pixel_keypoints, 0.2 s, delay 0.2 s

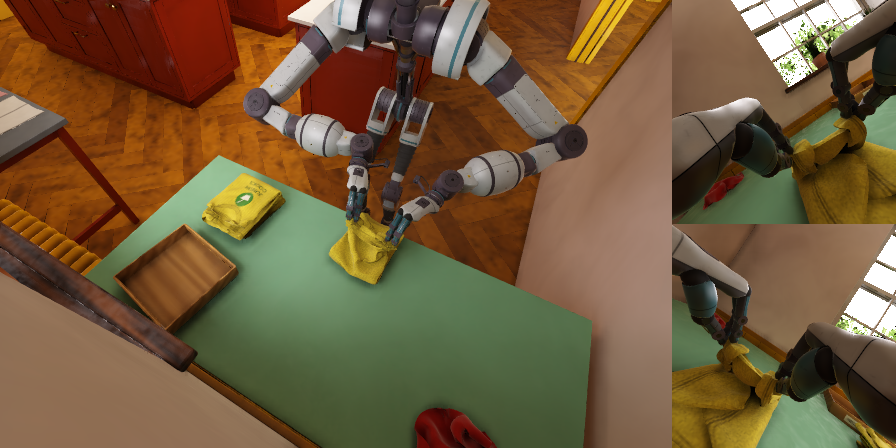R 62 -28 1082, -16 96 23, -15 21 -97, 0, tips 21 46 154, 30 64 155, 6 61 154. L 184 45 1033, -48 81 33, 52 -4 86, 0, tips 21 -48 153, 32 -65 155, 6 -62 153. Base. Camera 974, 2 -58 -82

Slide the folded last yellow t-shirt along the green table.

R528434552522483546522484547t502522492i499484494m500495497 L578473552559516547557517547t502480493i498515493m501504497 B500500500
